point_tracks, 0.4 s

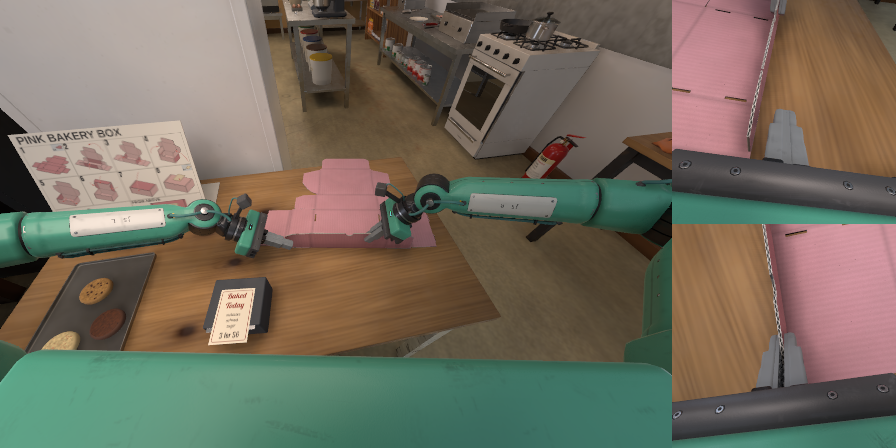R 94 36 631, -57 50 65, 1 -79 61, 3. L -131 55 606, 85 33 42, 0 79 -62, 0. Base. Camera 576, 0 -62 -78
0: (400.7, 213.4, 0.553)
1: (368.7, 239.3, 0.624)
2: (368.0, 232.7, 0.638)
10: (241.5, 229.2, 0.556)
11: (286.2, 246.5, 0.600)
12: (287.2, 240.3, 0.613)
base: (0.000, 0.000, 0.000)

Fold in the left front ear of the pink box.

0: (400.7, 214.6, 0.557)
1: (368.8, 240.0, 0.628)
2: (368.3, 234.2, 0.641)
10: (251.6, 227.0, 0.590)
11: (292.8, 247.1, 0.627)
12: (294.5, 234.0, 0.655)
